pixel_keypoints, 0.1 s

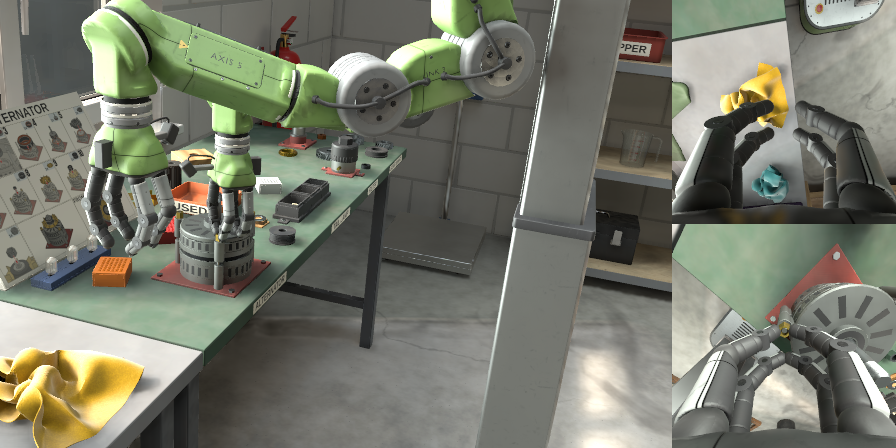R -190 13 1324, -8 93 35, -48 -34 81, 7, tips 18 -11 146, 18 13 146, -18 6 146, -18 -4 146. L -263 17 946, -7 93 35, 88 23 -42, 23, tips 18 20 147, 18 -20 147, -18 -19 147, -18 19 147. Base. Camera 614, 8 -93 -36

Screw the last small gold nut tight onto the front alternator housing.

R396415494395514496394508494t500514493i500479490m500483491r500518490 L293383500310524499281511501t500500500i500500500m500500500r500500500
